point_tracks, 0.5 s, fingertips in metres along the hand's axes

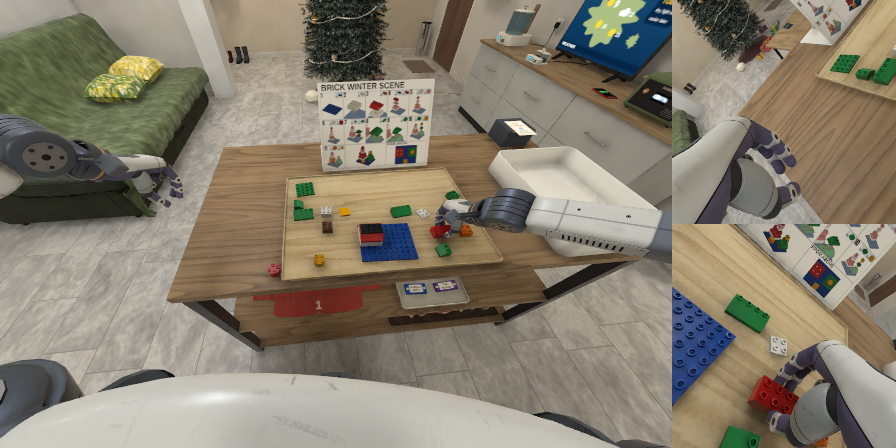R 318 15 660, 0 62 78, -11 -78 62, 25, tips 14 27 124, 23 67 125, 7 68 125, -10 40 63, -21 39 57. L -391 -63 529, 0 62 78, -26 76 -60, 16, tips 15 -31 124, 24 -62 126, 6 -62 125, -10 -40 66, -22 -39 60. Base. Head 5 51. Camera 1364, 0 -62 -78
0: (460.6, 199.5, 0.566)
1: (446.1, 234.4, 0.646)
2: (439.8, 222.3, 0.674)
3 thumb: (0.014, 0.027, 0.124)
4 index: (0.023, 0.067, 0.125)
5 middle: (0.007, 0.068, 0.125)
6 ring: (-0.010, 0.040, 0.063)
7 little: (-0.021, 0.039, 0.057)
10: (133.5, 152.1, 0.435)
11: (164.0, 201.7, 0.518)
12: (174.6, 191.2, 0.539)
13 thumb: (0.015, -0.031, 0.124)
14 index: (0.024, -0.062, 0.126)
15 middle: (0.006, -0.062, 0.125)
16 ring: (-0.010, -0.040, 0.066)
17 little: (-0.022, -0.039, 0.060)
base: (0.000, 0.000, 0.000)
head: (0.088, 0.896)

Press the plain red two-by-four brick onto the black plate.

0: (463.3, 194.8, 0.553)
1: (447.0, 228.9, 0.637)
2: (442.6, 220.7, 0.656)
3 thumb: (0.020, 0.068, 0.105)
4 index: (0.021, 0.044, 0.117)
5 middle: (0.006, 0.048, 0.116)
6 ring: (-0.010, 0.041, 0.058)
7 little: (-0.021, 0.040, 0.053)
10: (133.3, 152.1, 0.434)
11: (163.8, 201.7, 0.518)
12: (174.5, 191.3, 0.539)
13 thumb: (0.015, -0.032, 0.124)
15 middle: (0.006, -0.063, 0.126)
17 little: (-0.021, -0.039, 0.060)
